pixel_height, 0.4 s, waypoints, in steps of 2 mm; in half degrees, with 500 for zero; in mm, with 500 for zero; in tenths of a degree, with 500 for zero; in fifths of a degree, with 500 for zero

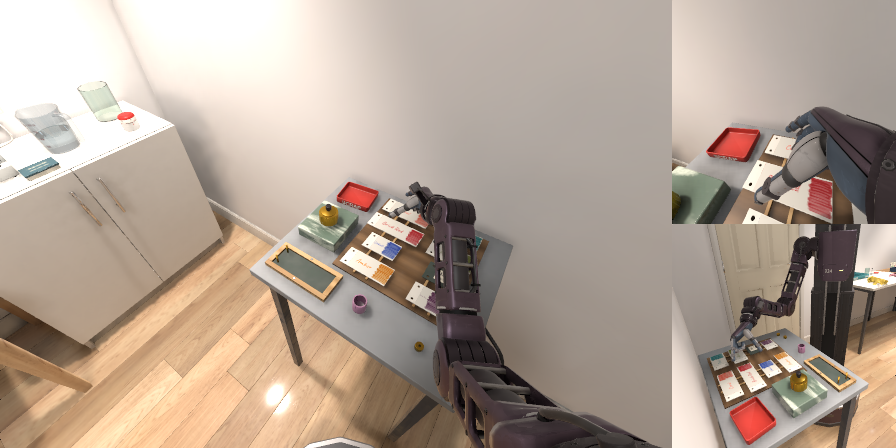R 167 496 539, -59 70 41, 58 0 82, 58, tips 13 -9 104, 13 87 105, 5 36 63, -9 33 56, -18 33 50. Base. Head -10 47. Camera 1387, 0 73 69, 100 0 0

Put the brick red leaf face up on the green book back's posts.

R397215424500500500470t500528501i500473501m500500498r500501498l501500498 B500500500
